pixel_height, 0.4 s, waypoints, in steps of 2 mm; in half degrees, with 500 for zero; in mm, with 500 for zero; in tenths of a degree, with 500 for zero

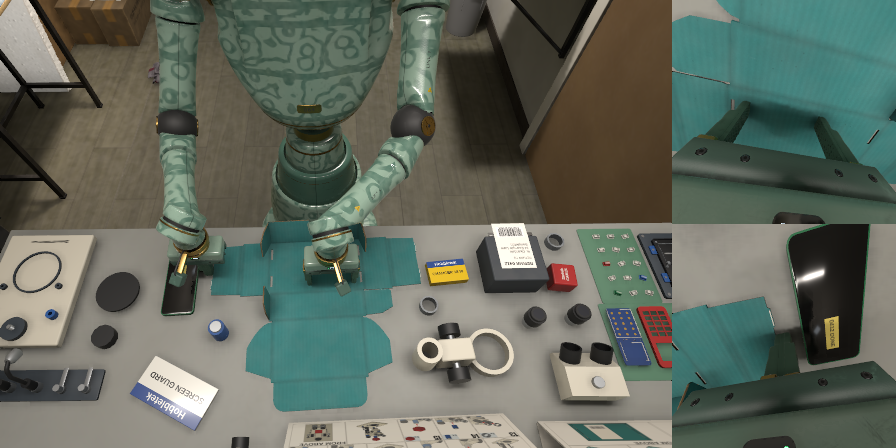R -301 891 423, -1 100 0, -100 -1 -5, 0. L -13 889 399, 0 100 0, -100 0 -6, 91. Base. Camera 1683, 0 85 52, 100 0 0

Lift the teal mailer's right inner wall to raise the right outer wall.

R209266404501500490500 L331279393500500502499 B500500500
